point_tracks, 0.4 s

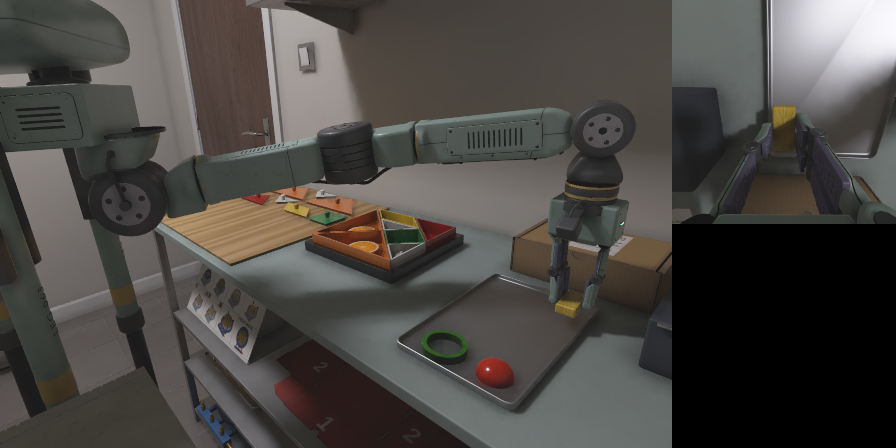R 363 104 596, 6 94 34, -67 -21 71, 28. Base. Camera 369, -6 -94 -33
0: (585.2, 216.9, 0.555)
1: (590.8, 296.7, 0.579)
2: (556.2, 286.3, 0.612)
base: (0.000, 0.000, 0.000)

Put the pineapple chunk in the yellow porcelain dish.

0: (543.9, 177.5, 0.603)
1: (550.3, 251.6, 0.630)
2: (520.3, 246.8, 0.654)
